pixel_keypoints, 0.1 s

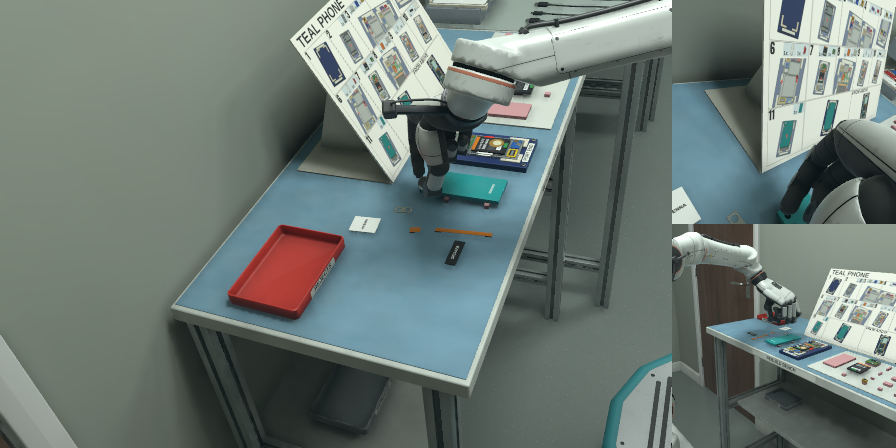R 141 -66 1108, -2 79 61, -12 -61 78, 5, tips 24 48 155, 25 86 157, 9 62 105, -14 58 93, -30 56 84. Base. Camera 710, -15 -77 -63

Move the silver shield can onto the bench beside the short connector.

R600325519595429517590417516t500500500i499499500m500500500r500500499l500500500 B500500500
